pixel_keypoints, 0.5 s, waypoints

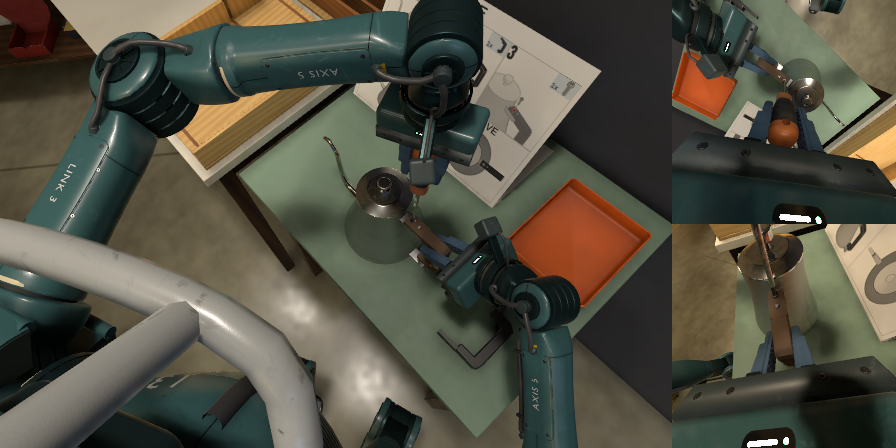R 165 38 687, -45 -28 85, 75 -64 18, 22. L 113 -72 539, 10 40 91, -90 -36 26, 31. Base. Camera 782, -11 -39 -91

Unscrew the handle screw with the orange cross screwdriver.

R652574500593538503602526497 L590331505576425488586411520 B500500500
